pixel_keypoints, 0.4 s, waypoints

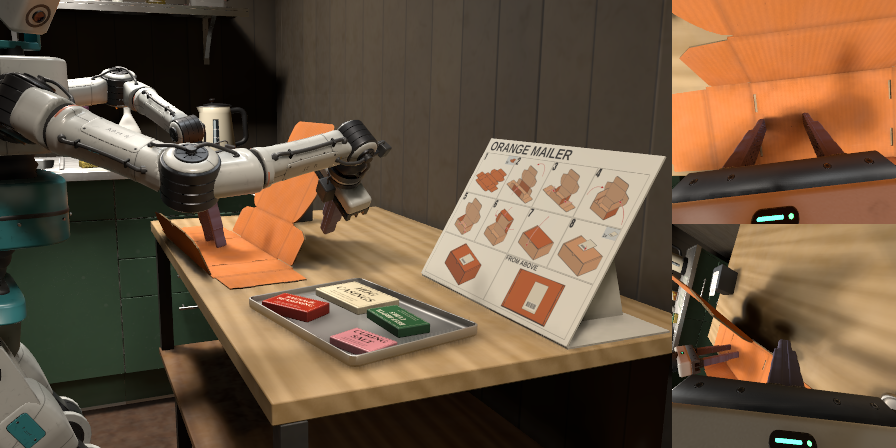R -16 4 1351, -19 55 81, 48 77 -41, 0. L -285 34 1576, 19 94 29, 47 17 -86, 69. Base. Camera 1169, 0 -98 -19

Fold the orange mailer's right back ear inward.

R504451504490500502495511502 L366451500385529498373518502 B500500500
